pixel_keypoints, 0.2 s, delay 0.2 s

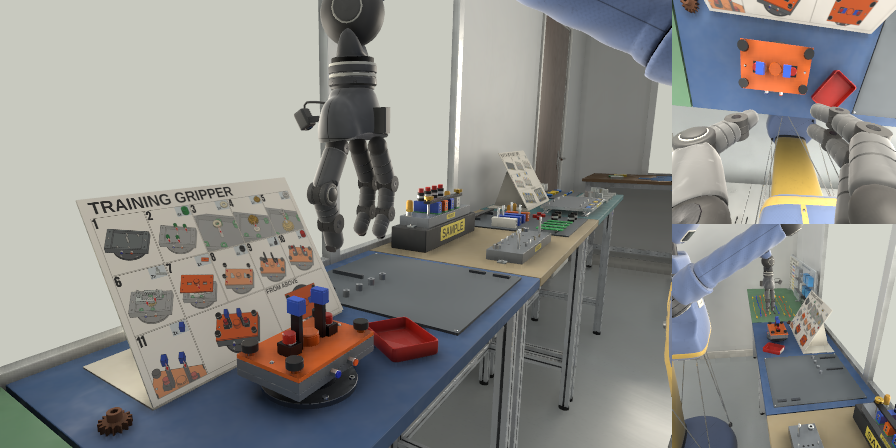R 23 5 606, 1 98 20, 56 -18 81, 67, tips 0 -46 176, 15 44 178, -15 44 178. Base. Camera 342, -1 -98 -19

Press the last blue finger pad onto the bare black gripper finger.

R536346468516497460552481471t500500500i500501500m500501500 B500500500
